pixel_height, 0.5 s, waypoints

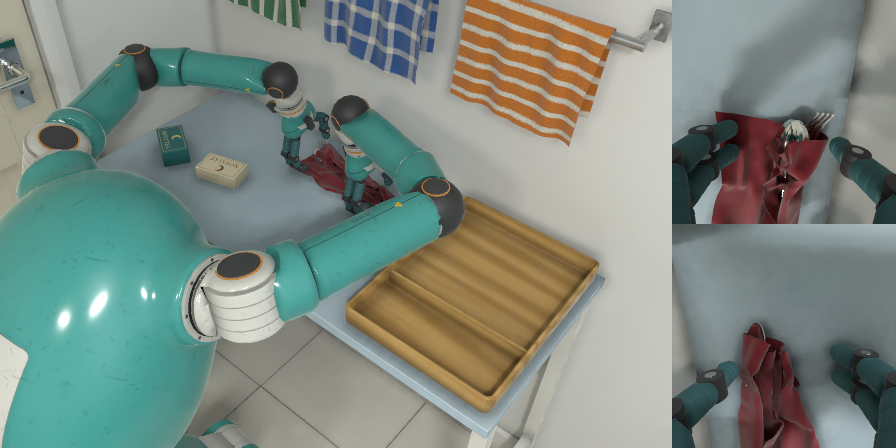R 87 935 1097, 23 96 15, -64 26 -72, 80, tips 0 -49 145, 12 47 147, -12 49 147. L -47 932 1255, 25 93 28, 61 -37 70, 79, tips 0 48 145, 12 -48 147, -12 -47 147. Base. Camera 966, 1 68 73, 100 -1 0

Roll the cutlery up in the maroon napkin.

R374186046500500499503t500500500i500501500m500502500 L311148032500500500501t500500500i500498500m500499500 B500500500
